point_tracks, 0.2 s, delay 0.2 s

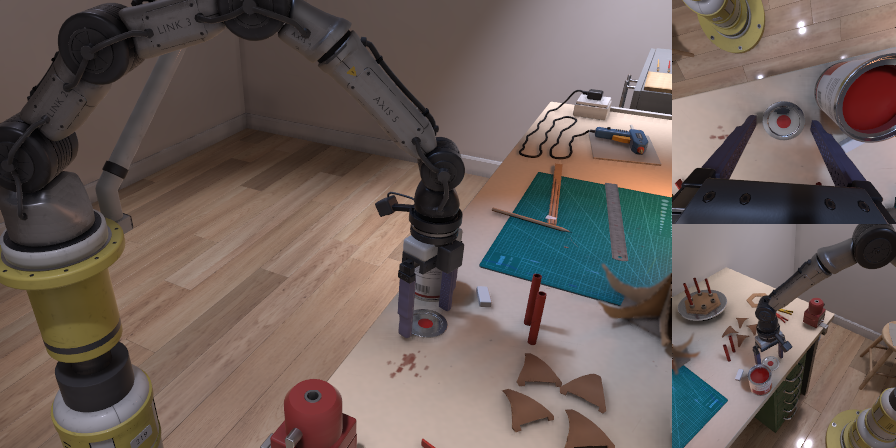R 132 133 831, 0 87 49, 74 -33 59, 80. Camera 542, -1 -87 -49
0: (431.8, 243.7, 0.772)
1: (402.3, 328.5, 0.802)
2: (446.4, 299.5, 0.860)

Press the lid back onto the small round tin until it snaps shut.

0: (431.8, 247.5, 0.775)
1: (402.6, 331.9, 0.805)
2: (446.5, 302.7, 0.863)
